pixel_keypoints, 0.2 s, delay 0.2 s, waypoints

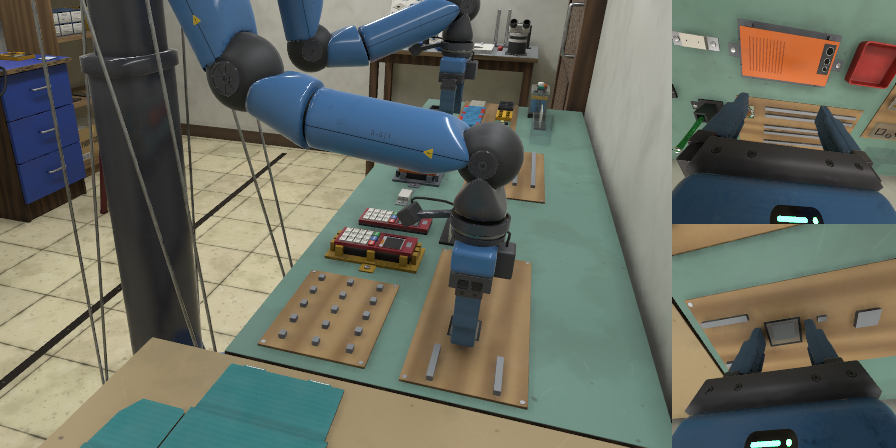R 168 125 735, -2 91 42, 30 -40 87, 56. L 252 -245 1257, -2 91 42, 36 -39 85, 94. Base. Camera 440, 2 -91 -42

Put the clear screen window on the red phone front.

R639519502627654526630632479 L618250500 B500500500
